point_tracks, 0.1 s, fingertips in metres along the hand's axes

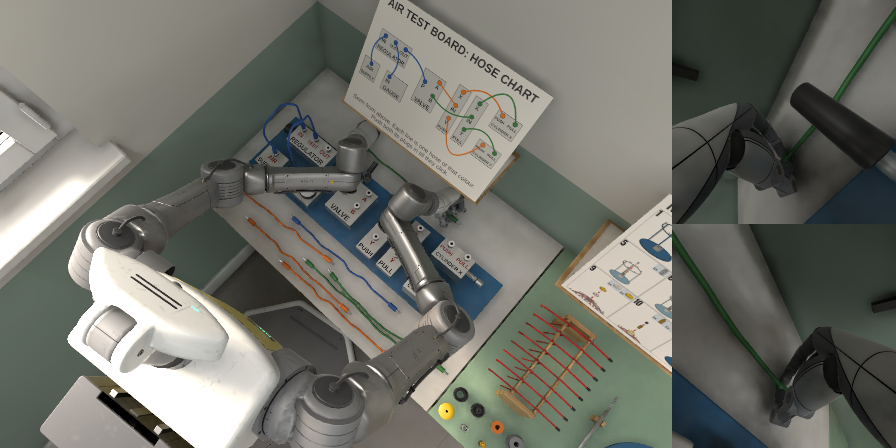R 338 -18 1360, 43 60 68, 69 -70 17, 2, tips 17 36 122, 19 59 122, 7 48 68, -11 46 60. L 68 -256 1456, -29 -5 96, -70 69 -17, 0, tips 18 -41 122, 19 -64 123, 7 -47 76, -11 -44 69. Base. Camera 2036, -7 -31 -95
0: (440.8, 190.0, 1.278)
1: (450.0, 219.5, 1.358)
2: (455.0, 214.1, 1.361)
3 thumb: (0.017, 0.036, 0.122)
4 index: (0.019, 0.059, 0.122)
5 middle: (0.007, 0.048, 0.068)
6 ring: (-0.011, 0.046, 0.060)
10: (371.0, 135.0, 1.342)
11: (354.7, 142.0, 1.455)
12: (359.2, 137.7, 1.458)
13 thumb: (0.018, -0.041, 0.122)
14 index: (0.019, -0.064, 0.123)
15 middle: (0.007, -0.047, 0.076)
16 ring: (-0.011, -0.044, 0.069)
base: (0.000, 0.000, 0.000)

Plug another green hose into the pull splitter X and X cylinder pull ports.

0: (445.0, 189.8, 1.251)
1: (452.7, 218.7, 1.335)
2: (457.4, 213.8, 1.339)
3 thumb: (0.018, 0.043, 0.120)
4 index: (0.021, 0.052, 0.120)
10: (371.3, 129.7, 1.315)
11: (356.1, 138.8, 1.429)
12: (360.6, 134.3, 1.432)
13 thumb: (0.019, -0.050, 0.119)
14 index: (0.020, -0.056, 0.120)
15 middle: (0.007, -0.047, 0.074)
16 ring: (-0.011, -0.044, 0.066)
